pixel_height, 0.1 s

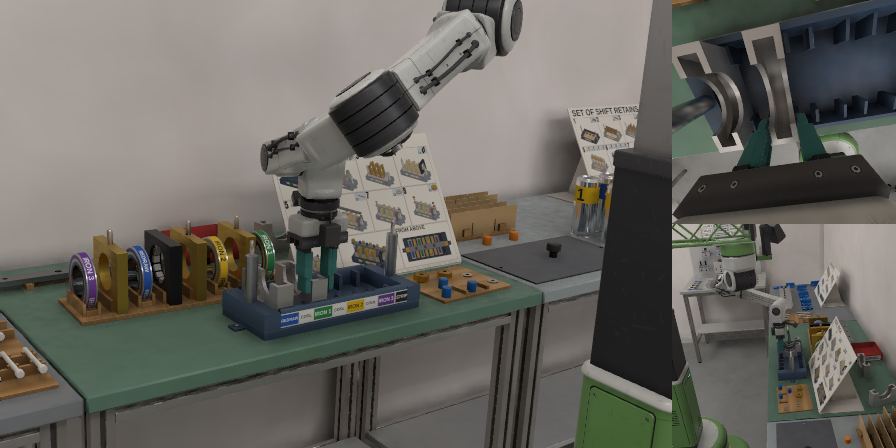R -12 507 1501, 0 100 0, 81 0 58, 37. Base. Camera 584, 1 26 97, 100 -5 0

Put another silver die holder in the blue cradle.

R316266104500500500509
